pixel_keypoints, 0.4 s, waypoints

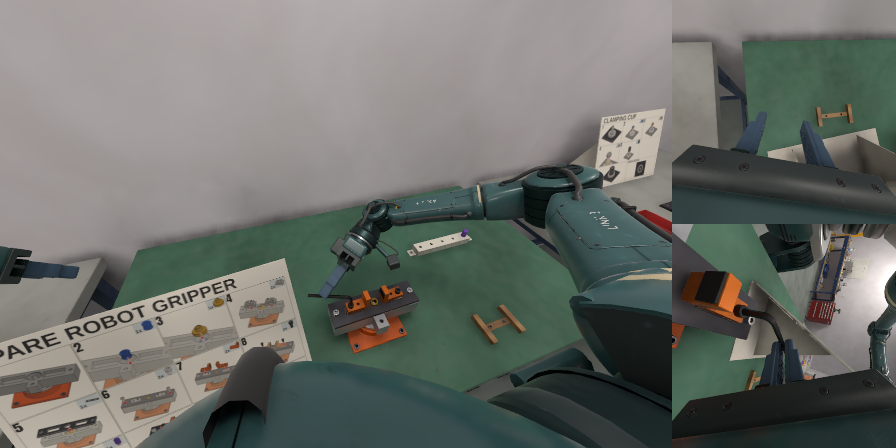R -22 144 476, -58 78 -21, -5 -29 -95, 5. L -488 82 384, 1 30 95, 100 0 -1, 48. Base. Head -17 43. Camera 1426, 0 -73 -68

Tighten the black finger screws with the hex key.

R527534494490594505489594519 L117556500 B500500500
